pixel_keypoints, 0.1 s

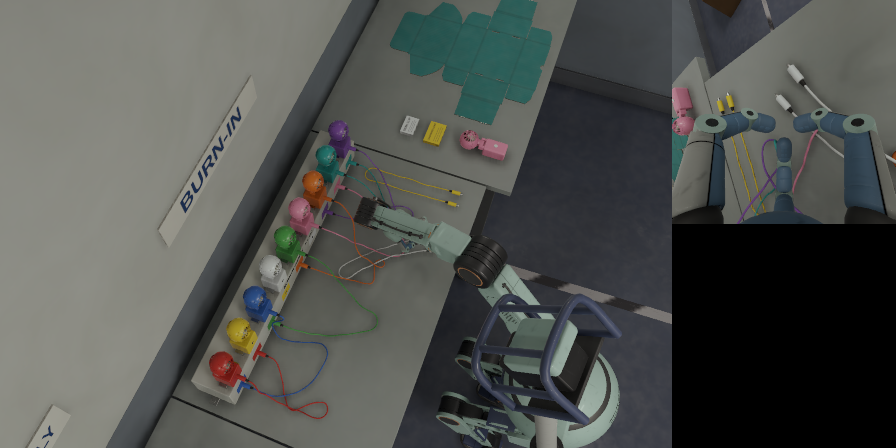R 239 27 2026, 58 22 78, -76 47 44, 23, tips 0 -19 133, 17 10 133, -17 10 133. Base. Camera 1868, -4 -47 -88

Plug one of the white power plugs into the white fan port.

R559496512585509509577516508t500500500i500500500m500500500
